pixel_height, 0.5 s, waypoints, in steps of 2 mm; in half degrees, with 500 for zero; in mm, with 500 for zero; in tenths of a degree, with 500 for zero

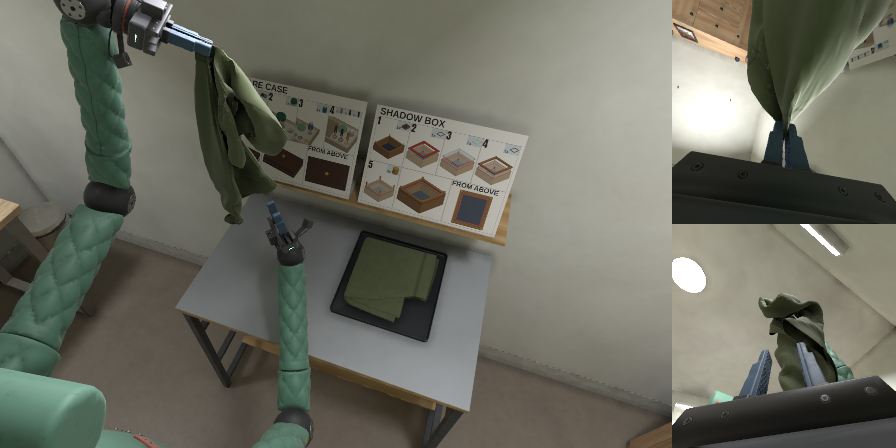R -160 853 757, -14 -99 -4, -44 3 90, 36. L -244 398 765, 91 42 1, -1 0 100, 5. Base. Camera 2101, 0 77 64, 100 -1 0

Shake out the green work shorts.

R274210624500500500500 L204046851500500500499 B500500500
